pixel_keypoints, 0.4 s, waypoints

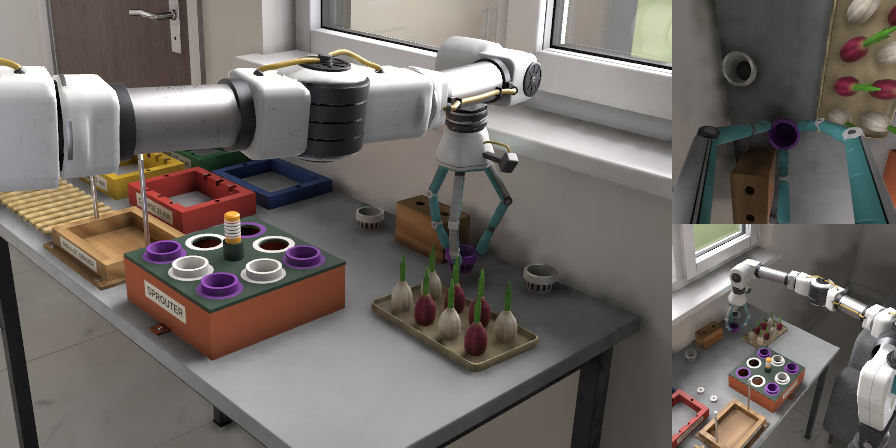R 194 40 1358, 3 89 45, -98 11 -15, 45, tips 0 -30 199, 25 14 199, -25 14 199. Base. Camera 605, 0 -92 -38

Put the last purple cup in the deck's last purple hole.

R535363484552470484520475486t500507498i489494497m510495497 B500500500
